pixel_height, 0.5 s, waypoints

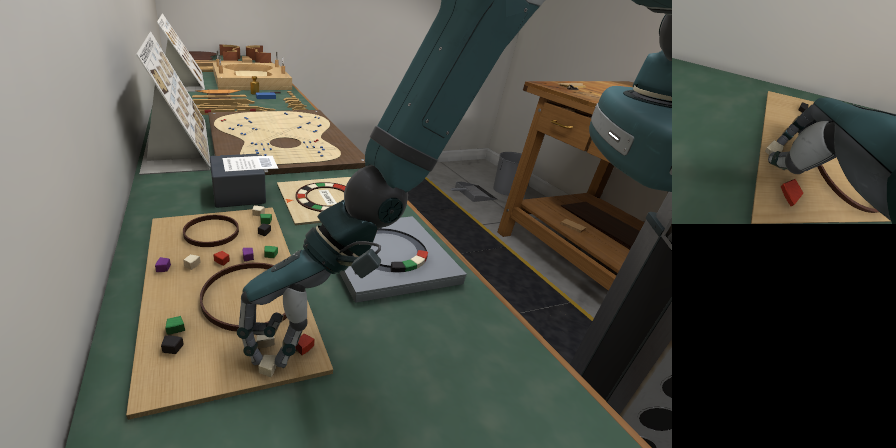R -57 401 345, -2 92 -38, -100 0 7, 5, tips 15 34 125, 16 63 125, 6 44 73. Base. Camera 429, 3 51 86, 100 -6 0

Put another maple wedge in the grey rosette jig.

R275337052501500500495t501506498i501493499m500500495 B500500500
